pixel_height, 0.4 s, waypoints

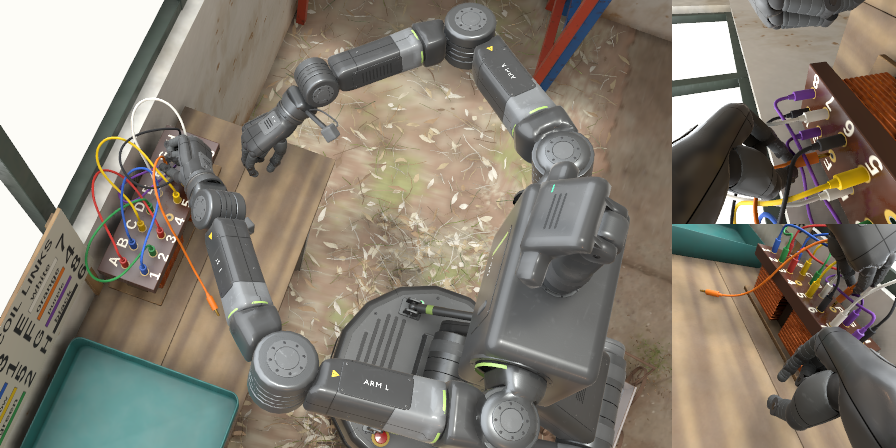R 2 1414 625, -3 97 -25, -90 -14 -42, 8, tips 15 30 124, 15 63 125, 7 43 75, -10 40 66, -22 39 59. L -176 1325 592, -75 62 23, -29 0 -96, 0, tips 15 -38 124, 16 -54 126, 7 -45 63, -10 -43 56, -22 -42 51. Base. Camera 1509, 10 94 34, 99 -10 0

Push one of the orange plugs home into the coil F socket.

R261168095500500500501t500500500i500500500m500500498r500500500l500500500 L163163182506500498501t501489496i502512495m500500501r500500500l501500501 B500500500
